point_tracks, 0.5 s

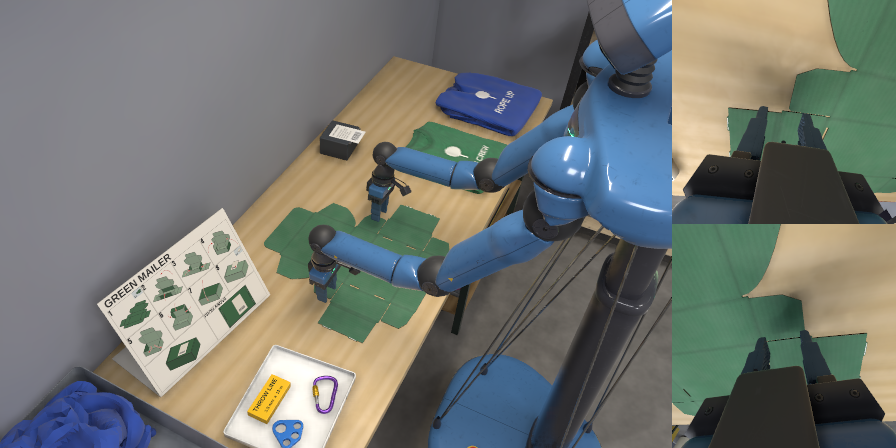R 138 -36 2049, -4 77 64, 48 -55 68, 42. L -26 190 1817, 3 68 73, 48 -65 58, 42. Base. Camera 2230, 1 -72 -70
0: (381.3, 181.4, 1.972)
1: (373.9, 216.9, 2.027)
2: (382.4, 206.5, 2.070)
10: (323.8, 263.3, 1.729)
11: (331.0, 282.2, 1.836)
12: (320.4, 297.9, 1.799)
base: (0.000, 0.000, 0.000)

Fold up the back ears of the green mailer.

0: (380.0, 181.5, 2.001)
1: (372.5, 216.4, 2.058)
2: (380.9, 206.2, 2.100)
10: (320.7, 259.1, 1.762)
11: (328.0, 277.4, 1.869)
12: (317.4, 292.9, 1.833)
